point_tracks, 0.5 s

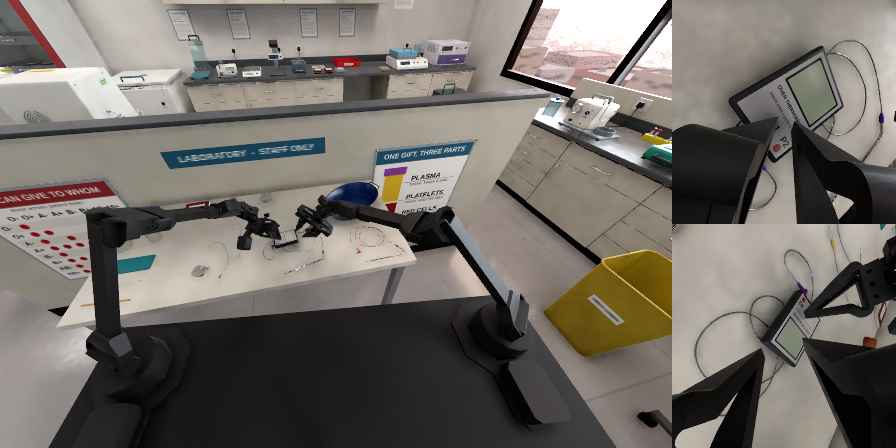R -136 31 864, -66 45 61, -74 -55 -39, 34. L -235 57 898, 45 54 71, 83 4 -56, 13. Camera 1509, 0 -71 -71
0: (318.9, 216.7, 0.791)
1: (305.4, 234.8, 0.875)
2: (294.2, 227.4, 0.854)
10: (255.4, 220.9, 0.813)
11: (279.4, 237.5, 0.889)
12: (273.7, 236.9, 0.908)

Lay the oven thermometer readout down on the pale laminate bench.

0: (320.5, 213.3, 0.781)
1: (307.0, 230.4, 0.867)
2: (299.3, 231.0, 0.841)
10: (255.0, 220.4, 0.812)
11: (279.0, 237.2, 0.888)
12: (273.2, 236.7, 0.906)
